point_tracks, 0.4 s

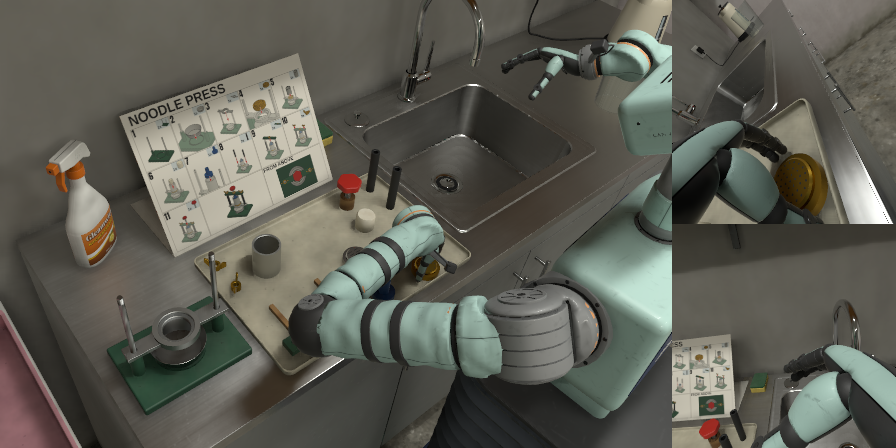R 358 -279 1234, -80 56 20, -34 -71 62, 81, tips 13 -10 103, 18 89 104, 3 90 105. L 189 83 1307, -8 70 71, -49 59 -64, 69, tips 13 1 105, 17 -81 105, 3 -81 105. Base. Camera 996, 8 -70 -71
0: (572.6, 41.4, 1.210)
1: (532.5, 94.6, 1.202)
2: (505.5, 65.5, 1.265)
3: (0.013, -0.010, 0.103)
4: (0.018, 0.089, 0.104)
5: (0.003, 0.090, 0.105)
10: (437.7, 222.6, 1.222)
11: (417.6, 277.3, 1.279)
12: (434.7, 249.8, 1.336)
13: (0.013, 0.001, 0.105)
14: (0.017, -0.081, 0.105)
15: (0.003, -0.081, 0.105)
base: (0.000, 0.000, 0.000)

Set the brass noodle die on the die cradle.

0: (572.6, 41.4, 1.210)
1: (532.5, 94.6, 1.203)
2: (505.5, 65.4, 1.265)
10: (437.5, 224.6, 1.227)
11: (417.8, 278.6, 1.284)
12: (434.3, 252.1, 1.340)
13: (0.013, -0.002, 0.104)
14: (0.017, -0.079, 0.105)
15: (0.003, -0.078, 0.105)
